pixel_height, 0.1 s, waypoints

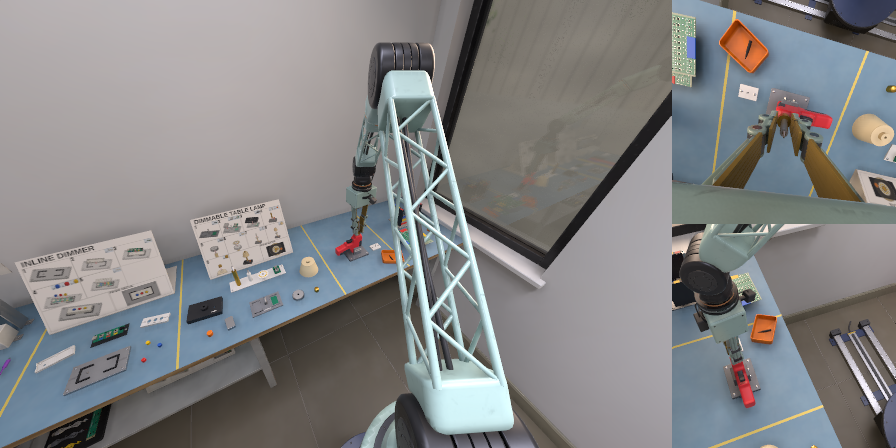R 115 703 914, 0 100 0, -83 0 -56, 25. Camera 866, 0 59 81, 100 0 0

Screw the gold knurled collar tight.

R357228162500543500475
